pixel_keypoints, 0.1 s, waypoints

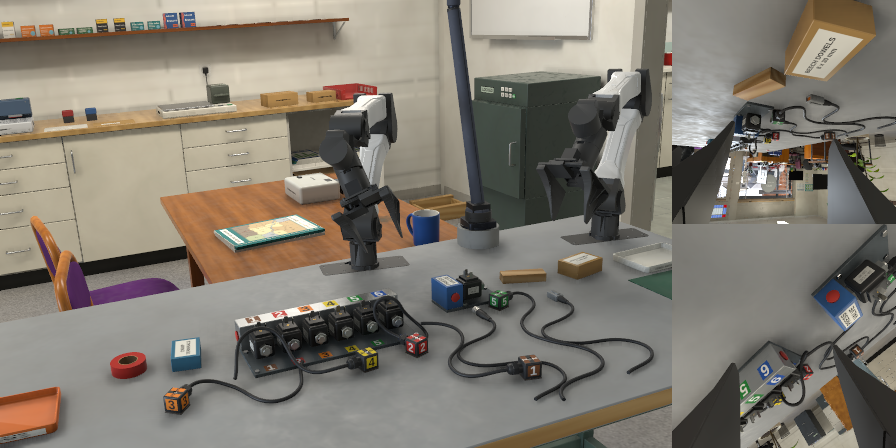R 94 33 1404, 37 89 -27, 89 -42 -17, 75. L 499 -15 1470, -46 84 -28, 63 9 -77, 75. Camera 551, -6 -96 -29

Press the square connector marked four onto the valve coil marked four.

R520433479518526480562501484
